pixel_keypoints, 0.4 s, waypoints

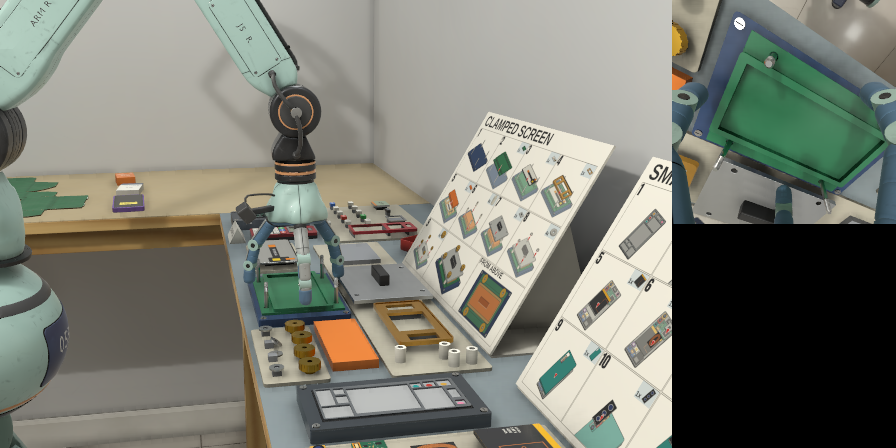R -57 82 1221, 1 97 23, -18 -22 96, 140, tips 0 -78 147, 68 39 147, -68 39 147. Base. Camera 410, -1 -97 -24

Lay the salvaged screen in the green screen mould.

R451413554460538558449519531t500514500i484491500m516492500 B500500500
